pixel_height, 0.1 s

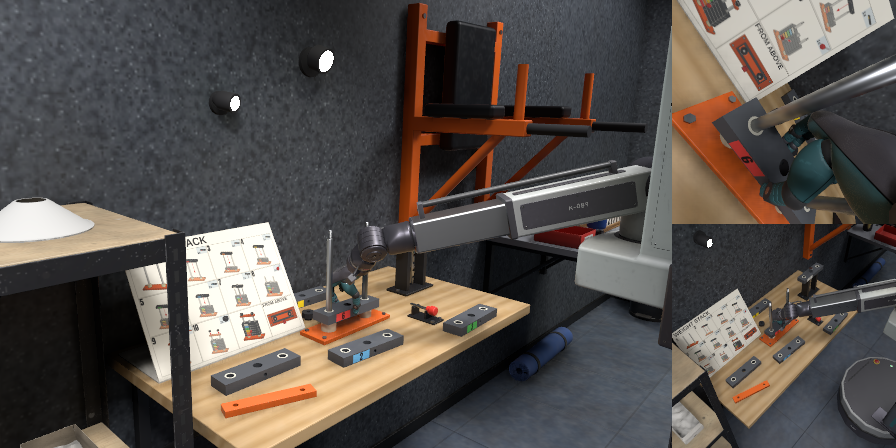R 32 528 1399, 18 95 23, -81 1 59, 49, tips 18 10 123, 25 75 123, 8 72 125, -8 29 64, -17 31 56. Base. Camera 586, 0 21 98, 100 -2 0

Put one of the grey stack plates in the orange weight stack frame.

R343305059500500500485t499534491i497479496m498478491r500500498l501500501
